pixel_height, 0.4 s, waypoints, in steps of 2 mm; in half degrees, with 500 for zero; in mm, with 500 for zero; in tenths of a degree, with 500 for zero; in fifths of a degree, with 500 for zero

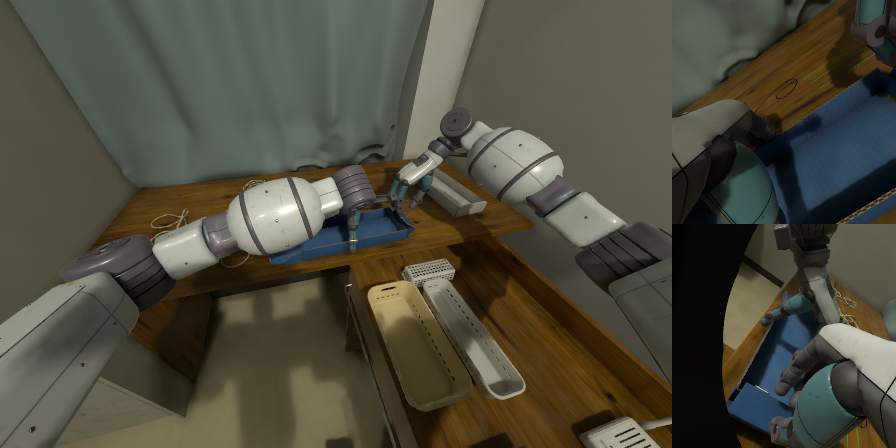R 228 415 588, -1 100 0, -97 -1 -25, 24, tips 22 39 152, 31 87 157, 6 81 155. L 31 478 538, 0 100 0, 23 0 -97, 119, tips 21 21 149, 29 -133 152, 6 -134 152. Base. Head -9 40. Camera 609, 0 64 77, 100 0 0

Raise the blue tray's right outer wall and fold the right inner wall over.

R407202100500500499499t500497501i499493498m500499499 L345229065500500500500t500496501i501503500m500500500 B500500500
